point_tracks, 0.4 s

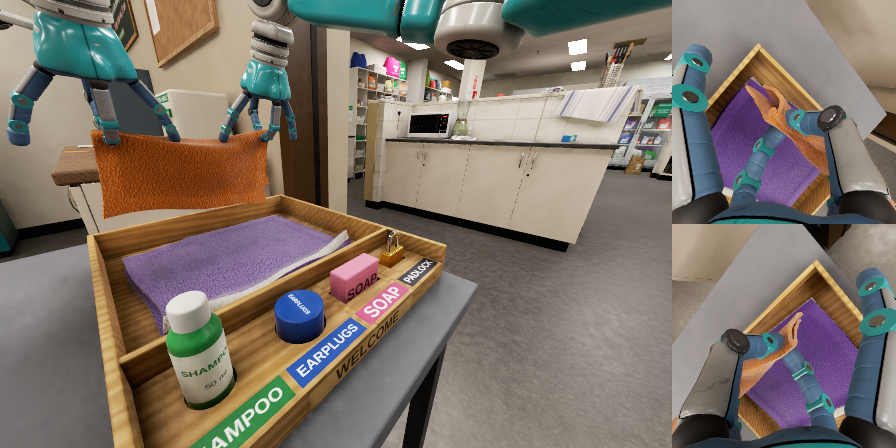R -148 -175 472, -27 77 57, 67 58 -46, 1, tips 0 -9 121, 76 0 121, 0 6 118, -76 0 122. L -305 -117 318, -29 76 58, -67 -59 45, 2, tips 0 8 121, 75 0 122, 0 -7 118, -75 0 122. Base. Camera 208, 0 -93 -37
0: (267.5, 66.3, 0.403)
1: (258.3, 133.4, 0.477)
2: (263.9, 137.8, 0.467)
3: (0.000, -0.009, 0.121)
4: (0.076, 0.000, 0.121)
5: (0.000, 0.006, 0.118)
6: (-0.076, 0.000, 0.122)
10: (77.2, 24.0, 0.248)
11: (106.3, 132.3, 0.322)
12: (110.2, 139.2, 0.313)
13: (0.000, 0.008, 0.121)
14: (0.075, 0.000, 0.122)
15: (0.000, -0.007, 0.118)
16: (-0.075, 0.000, 0.122)
base: (0.000, 0.000, 0.000)

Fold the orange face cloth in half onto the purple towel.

0: (267.1, 65.8, 0.402)
1: (258.2, 133.2, 0.476)
2: (263.5, 137.3, 0.467)
3: (0.000, 0.017, 0.099)
4: (0.076, 0.000, 0.122)
5: (0.000, -0.026, 0.087)
10: (76.3, 23.5, 0.247)
11: (105.9, 132.4, 0.321)
12: (109.4, 138.8, 0.312)
13: (0.000, -0.018, 0.098)
14: (0.076, 0.000, 0.121)
15: (0.000, 0.025, 0.087)
16: (-0.076, 0.000, 0.121)
base: (0.000, 0.000, -0.007)
